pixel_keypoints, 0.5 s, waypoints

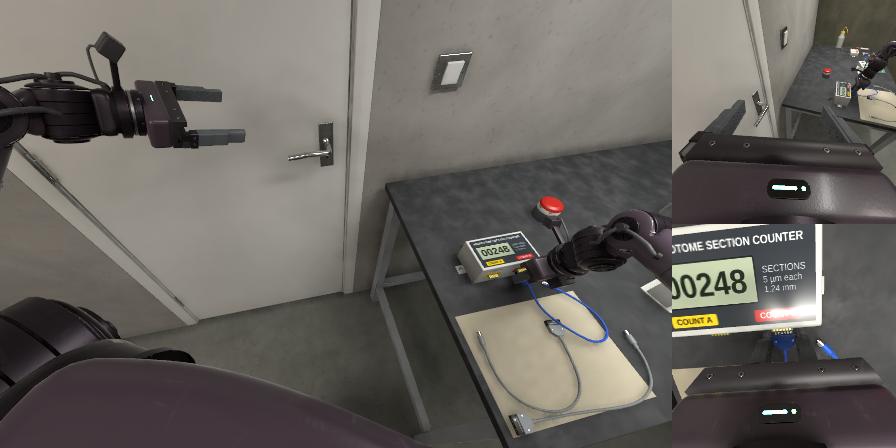R 472 133 717, -5 42 91, 98 -17 13, 31. L -191 -188 494, 80 -20 56, 50 74 -45, 110. Base. Camera 667, 0 -63 -78

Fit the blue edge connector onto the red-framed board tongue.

R725559491684580496691578491 L307335496401371496377305496 B500500500
